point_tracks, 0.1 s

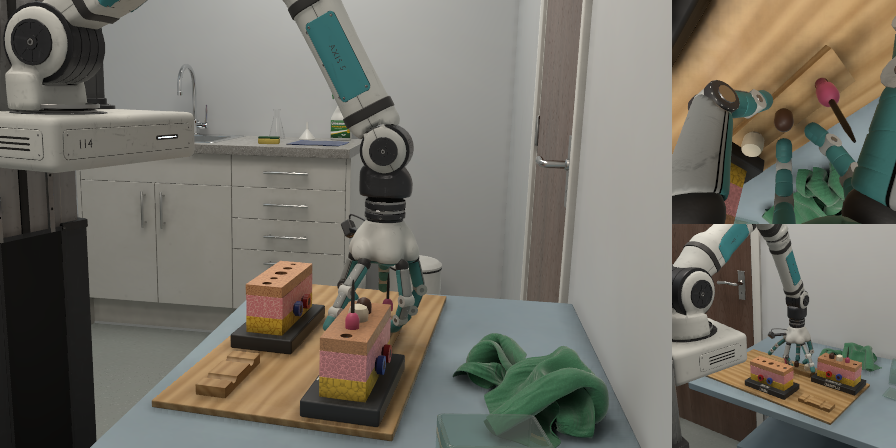R 69 140 1067, -2 98 19, 92 9 -38, 45, tips 0 -31 146, 112 -36 129, 18 25 147, -18 25 147, -112 -36 129. Camera 1170, 2 -98 -19
0: (383.1, 237.9, 1.045)
1: (360.5, 312.9, 1.079)
2: (401.4, 318.9, 1.054)
3: (0.000, -0.031, 0.146)
4: (0.112, -0.036, 0.129)
5: (0.018, 0.025, 0.147)
6: (-0.018, 0.025, 0.147)
7: (-0.112, -0.036, 0.129)

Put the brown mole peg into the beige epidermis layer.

0: (382.9, 237.8, 1.045)
1: (361.5, 313.0, 1.079)
2: (400.0, 318.6, 1.055)
3: (0.000, -0.025, 0.146)
4: (0.111, -0.036, 0.129)
5: (0.015, 0.021, 0.147)
6: (-0.015, 0.021, 0.147)
